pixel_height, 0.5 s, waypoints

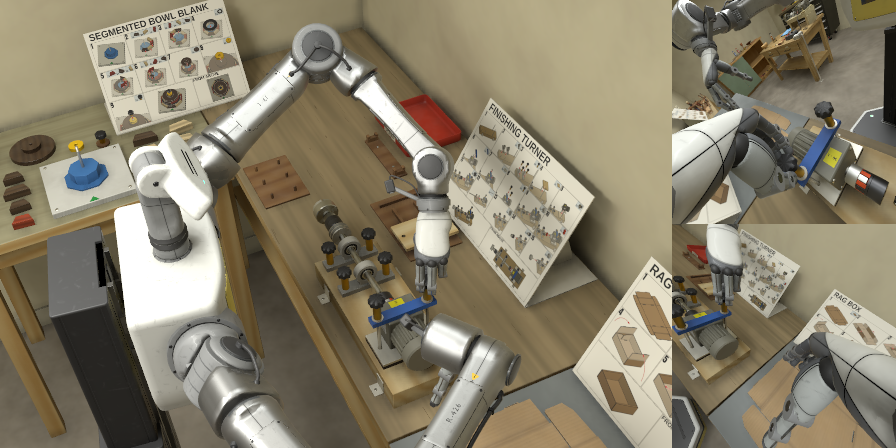R 104 1244 967, -24 97 6, 75 15 65, 104, tips 9 -10 133, 25 112 135, 7 113 135, -11 113 131. L 71 1280 1248, 0 100 1, 6 -1 100, 23, tips 15 -30 134, 26 -68 135, 6 -69 135, -11 -46 60. Base. Camera 1492, -6 66 74, 100 9 0

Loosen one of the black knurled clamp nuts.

R457379248500500500500t500500500i500500500m500500500r500500500 L426279212498477499485t499481495i498508498m500511496r500500500 B500500500
